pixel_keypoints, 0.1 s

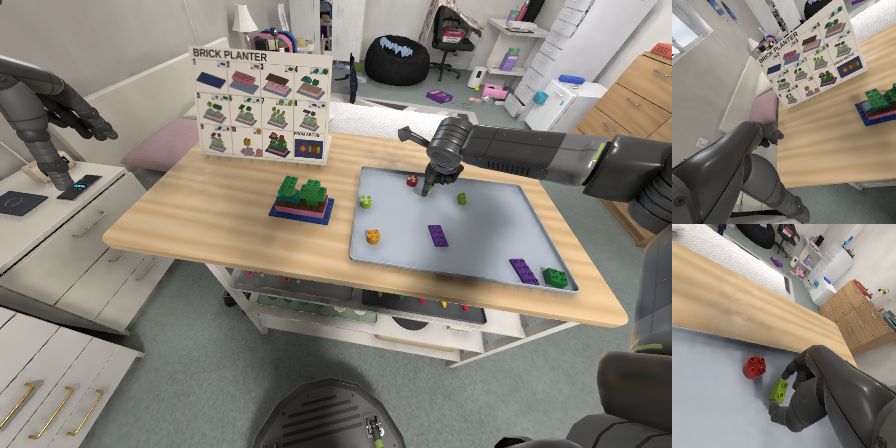R 270 -106 653, -4 64 77, 61 -59 53, 24, tips 15 20 124, 15 74 125, 6 43 74, -10 41 66, -22 39 60. L -343 -97 308, -3 64 77, 20 76 -62, 96, tips 15 12 123, 21 -106 124, 4 -106 125, -13 -107 122, -28 -104 102. Base. Head -11 40. Camera 449, 4 -64 -77

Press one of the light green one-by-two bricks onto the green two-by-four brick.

R608390500589449503593440496t500504500i501495500m500500500r500500500l500500500 L151230501 B500500500 E501500
